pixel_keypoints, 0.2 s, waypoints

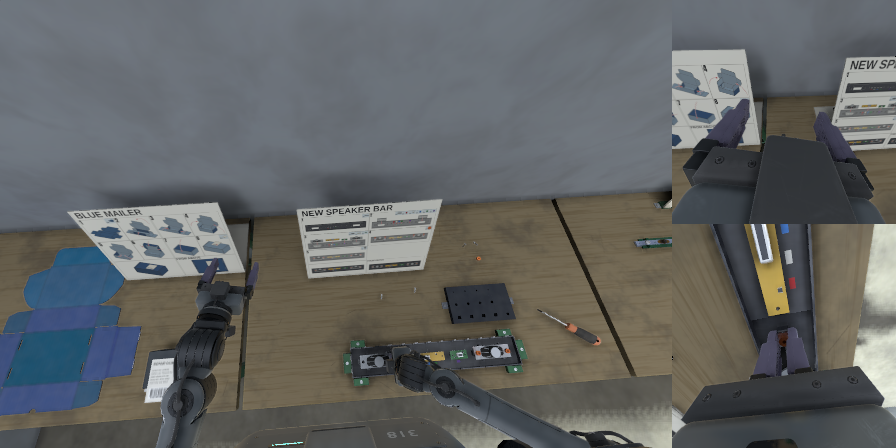R 197 453 804, 0 37 93, 7 93 -37, 14. L -266 113 639, 0 -65 76, 99 13 11, 94. Base. Head -4 68. Camera 946, 0 -38 -93

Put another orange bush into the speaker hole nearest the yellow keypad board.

R567710500557689504558714497 B500500500
